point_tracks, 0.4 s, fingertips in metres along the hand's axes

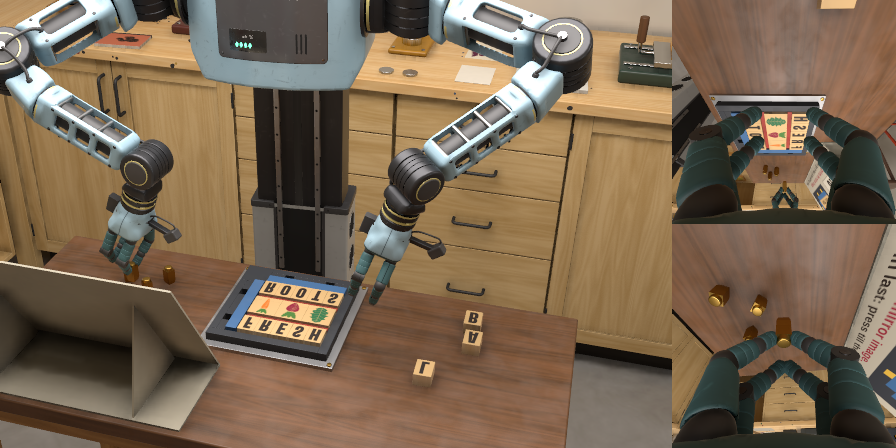R -381 64 1633, -32 74 60, -40 47 -79, 9, tips 19 -13 130, 19 13 130, -19 6 130, -19 -4 130. L 55 97 1512, -31 77 56, -28 49 -83, 45, tips 19 31 131, 19 -31 131, -19 -31 131, -19 31 131. Base. Camera 991, 0 -86 -51
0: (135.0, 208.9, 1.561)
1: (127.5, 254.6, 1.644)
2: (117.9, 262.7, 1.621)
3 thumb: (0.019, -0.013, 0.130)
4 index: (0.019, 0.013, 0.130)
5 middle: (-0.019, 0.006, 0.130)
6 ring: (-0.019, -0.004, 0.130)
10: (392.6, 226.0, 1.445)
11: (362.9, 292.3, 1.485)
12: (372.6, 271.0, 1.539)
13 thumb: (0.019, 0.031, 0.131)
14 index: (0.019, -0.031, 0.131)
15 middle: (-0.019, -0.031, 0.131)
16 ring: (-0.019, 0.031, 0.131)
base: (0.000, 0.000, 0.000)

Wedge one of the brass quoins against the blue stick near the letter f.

0: (196.3, 218.2, 1.520)
1: (182.4, 266.6, 1.598)
2: (177.2, 272.6, 1.582)
3 thumb: (0.019, 0.010, 0.118)
4 index: (0.019, -0.021, 0.108)
5 middle: (-0.019, -0.027, 0.106)
6 ring: (-0.019, 0.028, 0.106)
10: (393.1, 226.6, 1.444)
11: (363.4, 293.0, 1.484)
12: (373.1, 271.6, 1.538)
15 middle: (-0.019, -0.030, 0.131)
16 ring: (-0.019, 0.030, 0.131)
